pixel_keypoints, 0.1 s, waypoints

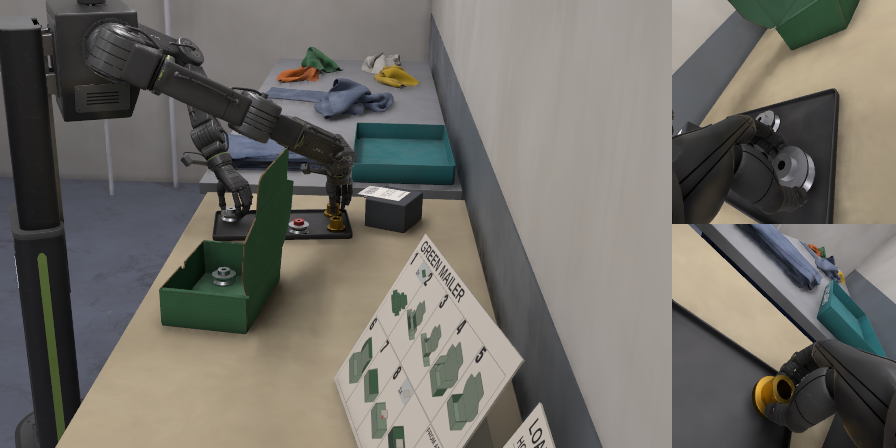R -6 -42 2232, -2 93 36, 6 -36 93, 23, tips 13 22 104, 19 59 106, 3 57 106, -11 51 103, -23 52 92. L -265 -30 2192, -2 94 35, -73 -25 63, 42, tips 13 -13 104, 17 -68 105, 3 -67 105, -11 -60 102, -23 -62 92. Base. Camera 787, 2 -93 -36

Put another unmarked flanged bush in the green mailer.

R496394493496465496496458490t503527490i499482495m501489497r500501500l500500500 L394398499389463497402469501t502472492i499521496m500511497r500500500l500500500 B500501500
